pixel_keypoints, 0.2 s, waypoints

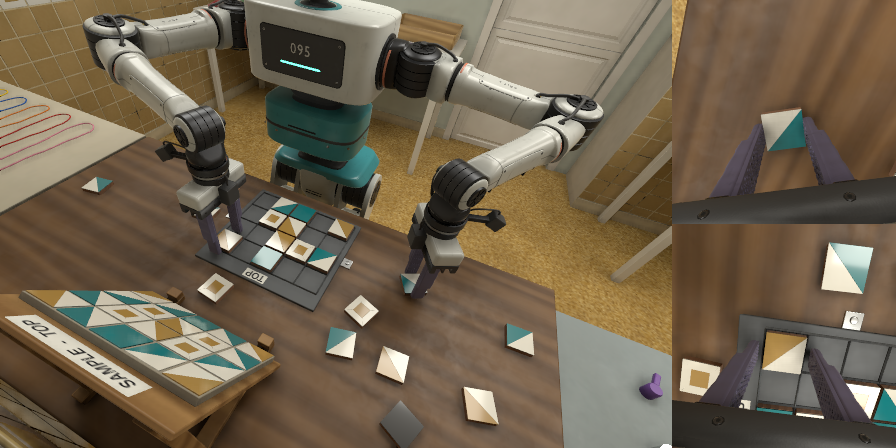R -240 28 684, -9 70 71, 42 -62 66, 62. L 165 120 656, -8 70 71, 7 72 -69, 47. Base. Camera 555, 9 -70 -71

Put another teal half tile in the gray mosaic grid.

R377446485 L596517475582592483575558474 B499500500
